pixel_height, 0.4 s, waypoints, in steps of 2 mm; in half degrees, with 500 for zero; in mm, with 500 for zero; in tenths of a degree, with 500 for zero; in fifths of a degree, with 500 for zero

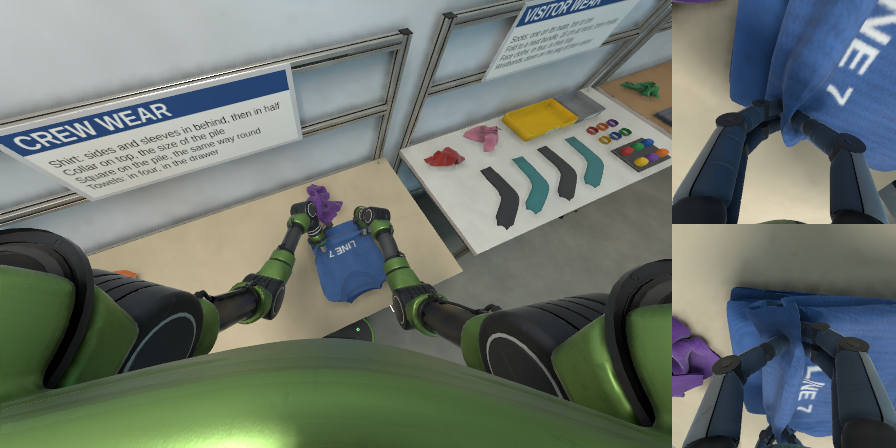R 112 942 454, 0 100 0, 54 0 -84, 3, tips 0 -2 140, 12 18 146, -12 18 146. L -79 942 369, -2 100 4, 63 4 -78, 3, tips 0 14 143, 12 -6 146, -12 -5 146. Base. Head 3 63. Camera 1825, 0 89 45, 100 0 0

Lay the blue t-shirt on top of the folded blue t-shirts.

R359229438501500501497t500520485i500477490m500476489 L318245438495500498497t500470483i500526484m500524486 B500500500
